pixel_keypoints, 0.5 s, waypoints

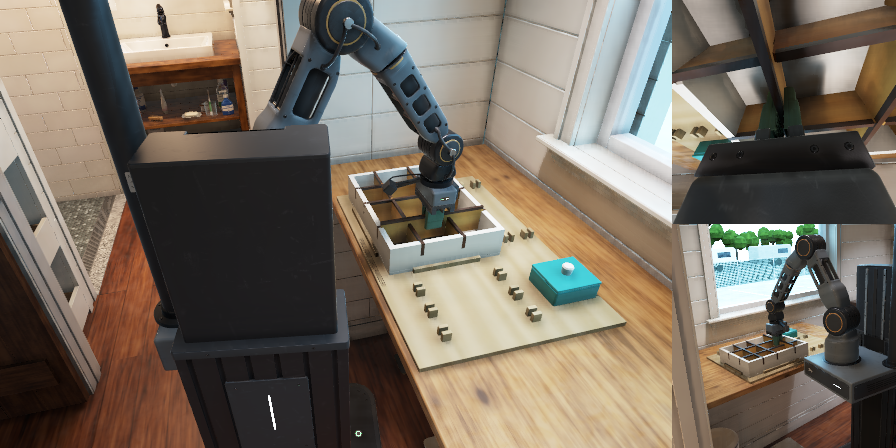R 217 -6 1020, 3 83 56, -23 -54 81, 6. Base. Camera 645, -3 -83 -56

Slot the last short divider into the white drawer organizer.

R598432507595505510592499504 B500500500
